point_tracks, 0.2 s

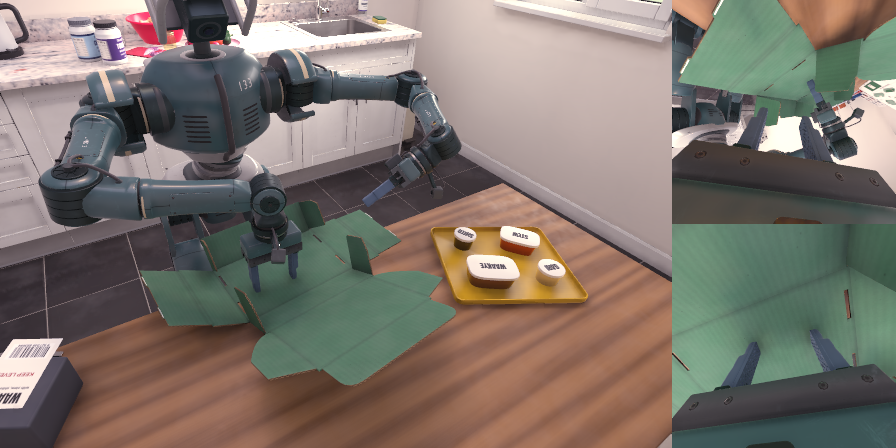R -128 114 841, -3 80 60, -86 28 -42, 71. L 75 -54 913, -79 61 11, -7 9 -99, 45. Base. Camera 1473, 3 -79 -61
0: (269.8, 232.4, 0.769)
1: (293.5, 270.3, 0.860)
2: (253.4, 285.1, 0.822)
10: (410.9, 166.2, 0.899)
11: (368.2, 199.5, 0.880)
12: (368.0, 198.7, 0.945)
base: (0.000, 0.000, 0.000)

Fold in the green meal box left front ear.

0: (270.2, 235.5, 0.775)
1: (293.8, 272.6, 0.867)
2: (253.7, 287.4, 0.829)
10: (418.5, 176.2, 0.882)
11: (376.9, 210.4, 0.845)
12: (367.4, 200.4, 0.923)
